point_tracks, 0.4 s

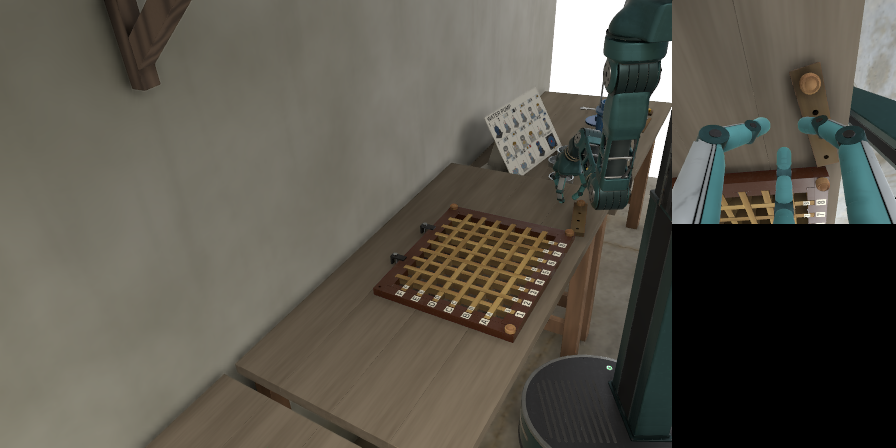R 783 -97 1887, 11 85 52, 30 47 -83, 39, tips 0 -28 152, 24 14 153, -24 14 152. Base. Camera 1072, -12 -84 -52
0: (568.4, 162.6, 1.825)
1: (559.1, 190.8, 1.911)
2: (570.3, 198.1, 1.862)
3: (0.000, -0.028, 0.152)
4: (0.024, 0.014, 0.153)
5: (-0.024, 0.014, 0.152)
base: (0.000, 0.000, 0.000)

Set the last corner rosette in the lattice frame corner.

0: (584.9, 162.1, 1.843)
1: (576.9, 189.7, 1.931)
2: (585.1, 197.7, 1.880)
5: (-0.024, 0.014, 0.153)
